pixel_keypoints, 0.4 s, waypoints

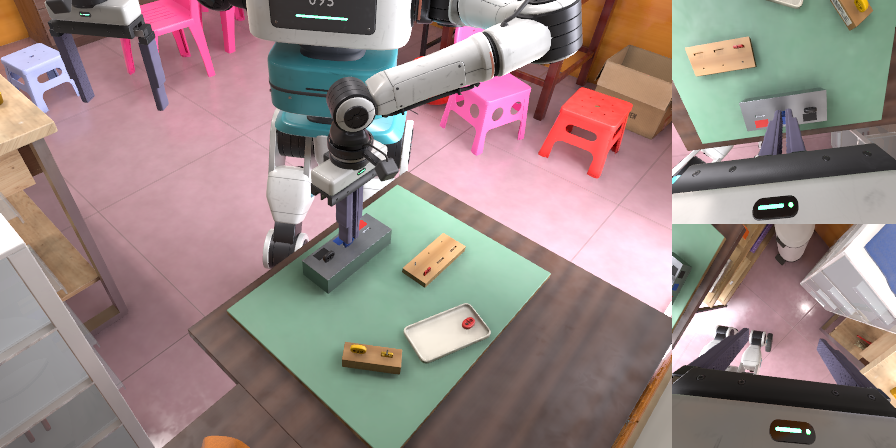R -364 -217 872, 0 71 70, -98 -13 14, 128. L 23 15 901, 1 71 70, -70 50 -51, 7. Base. Camera 728, 0 -71 -70

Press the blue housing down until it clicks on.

R266208501 L514442509506525507518512510
